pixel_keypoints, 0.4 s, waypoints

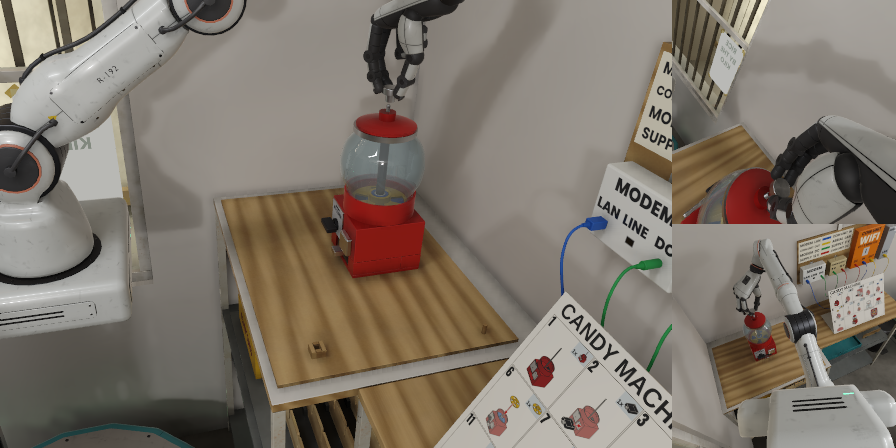R 101 -253 1075, -8 84 53, -61 -46 65, 21, tips 21 45 176, 34 86 178, 9 88 177, -14 61 79, -31 59 72. Base. Camera 701, 5 -86 -51

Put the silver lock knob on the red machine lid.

R562195498557299503548292494t502522493i498489496m500489495r500500500l501500500 B500500500
